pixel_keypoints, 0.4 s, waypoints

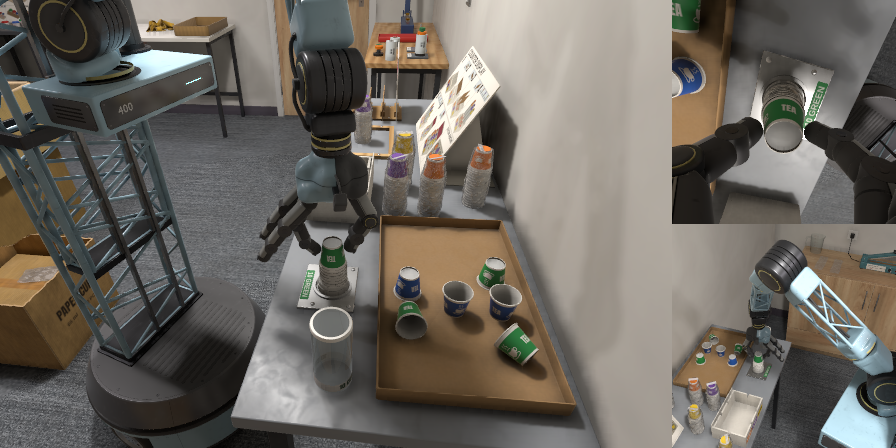R -7 33 712, 0 82 57, -100 5 -7, 39, tips 0 -33 176, 30 116 164, 0 30 179, -30 116 164. Base. Camera 1387, -2 -82 -58

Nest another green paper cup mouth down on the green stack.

R496427487516517489477520488t500495500i500507494m500506500r500507495 B500500500
